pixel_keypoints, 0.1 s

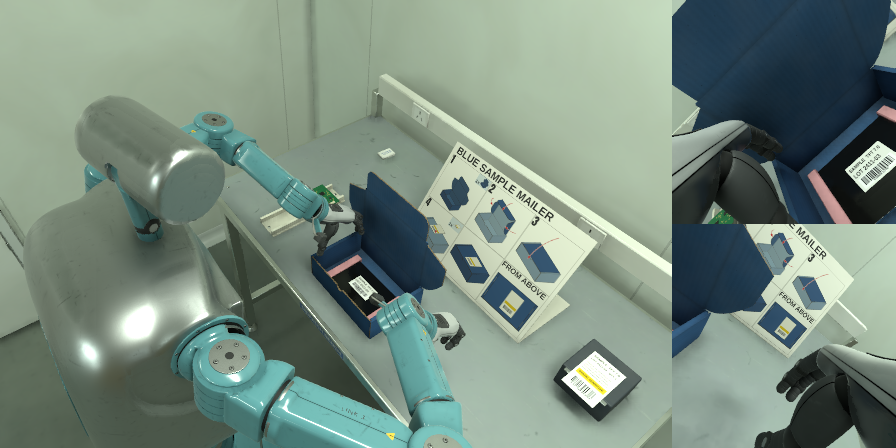R 201 255 1089, 0 69 72, 90 -31 30, 49, tips 15 15 124, 21 78 126, 4 79 125. L 11 42 1311, 0 69 73, -81 43 -40, 96, tips 15 14 122, 21 -108 123, 4 -109 124. Base. Camera 1093, 0 -69 -72

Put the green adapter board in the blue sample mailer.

R604633500580692499610671501t500500500i500500500m500500500 L491452523473519521510489521t500500499i500499500m500500500 B500500500
